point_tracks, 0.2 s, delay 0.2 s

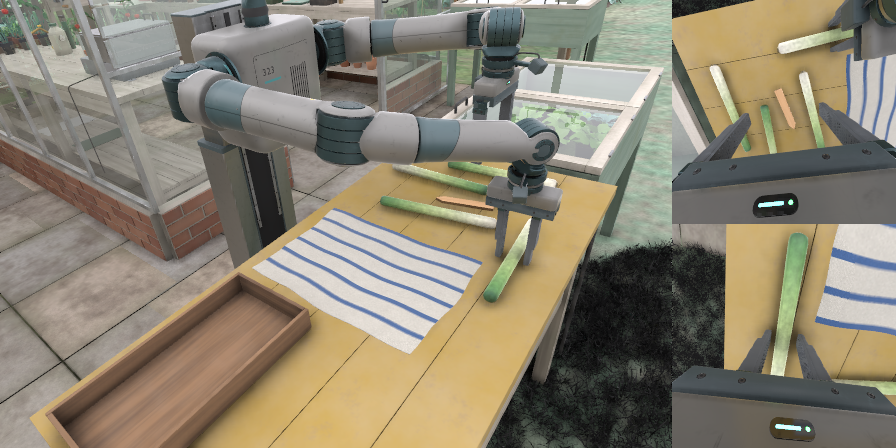R 379 64 945, 9 82 56, -81 -27 52, 48. L 358 -180 1028, 9 82 56, -64 48 -60, 128. Base. Camera 636, -9 -82 -56
0: (520.4, 205.4, 0.878)
1: (528.9, 257.7, 0.928)
2: (496.7, 248.1, 0.963)
10: (494.6, 94.7, 0.961)
11: (474.7, 158.1, 0.984)
12: (502.1, 134.0, 1.073)
base: (0.000, 0.000, 0.000)

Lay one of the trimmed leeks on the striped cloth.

0: (520.5, 206.0, 0.879)
1: (528.0, 257.9, 0.930)
2: (497.5, 248.9, 0.963)
10: (494.4, 94.6, 0.961)
11: (474.5, 158.0, 0.984)
12: (501.9, 133.9, 1.073)
